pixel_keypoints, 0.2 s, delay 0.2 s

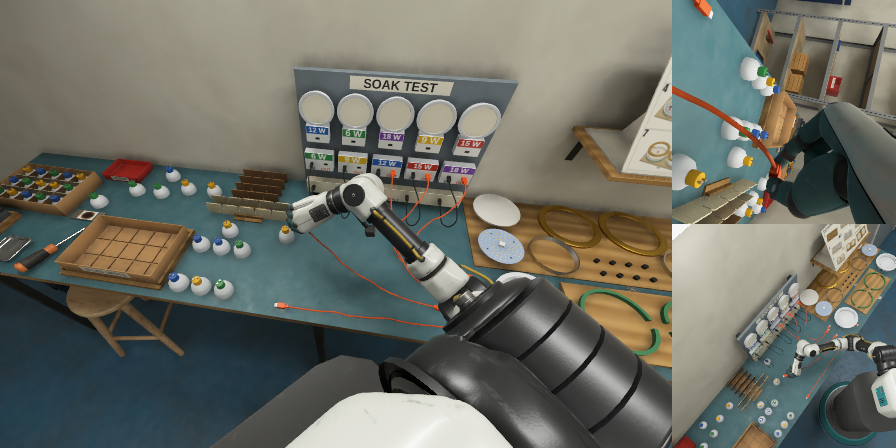R -110 -14 728, -57 -6 82, -69 57 -44, 2, tips 15 35 124, 17 58 126, 6 45 63, -10 42 57, -22 42 51. Base. Head -36 50. Camera 717, 0 -64 -77

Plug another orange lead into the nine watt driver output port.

R492467508479459518474461526t501508498i500491497m500500500r500502499l500500499 B500500500
